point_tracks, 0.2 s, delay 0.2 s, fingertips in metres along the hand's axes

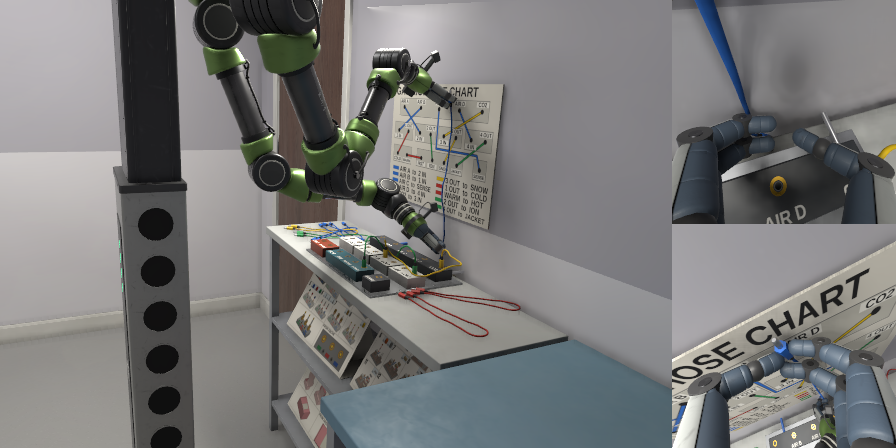R 309 -332 1415, 83 41 38, 15 50 -86, 0, tips 0 -8 129, 12 13 132, -12 2 129. L 306 80 1484, 72 66 23, 8 24 -97, 16, tips 0 17 129, 12 -16 131, -12 -16 130. Base. Camera 1334, 3 -97 -24
0: (415.2, 77.6, 1.369)
1: (447.8, 99.6, 1.423)
2: (450.3, 101.8, 1.406)
3 thumb: (0.000, -0.008, 0.129)
4 index: (0.012, 0.013, 0.132)
5 middle: (-0.012, 0.002, 0.129)
10: (413.5, 223.3, 1.457)
11: (444.1, 253.0, 1.467)
12: (440.6, 249.2, 1.502)
13 thumb: (0.000, 0.017, 0.129)
14 index: (0.012, -0.016, 0.131)
15 middle: (-0.012, -0.016, 0.130)
base: (0.000, 0.000, 0.000)

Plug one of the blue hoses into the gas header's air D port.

0: (415.1, 75.8, 1.368)
1: (447.8, 97.8, 1.422)
2: (450.3, 100.1, 1.405)
3 thumb: (0.000, -0.004, 0.128)
4 index: (0.012, 0.003, 0.126)
10: (413.5, 223.3, 1.457)
11: (444.1, 253.0, 1.467)
12: (440.6, 249.2, 1.501)
14 index: (0.012, -0.017, 0.130)
15 middle: (-0.012, -0.016, 0.131)
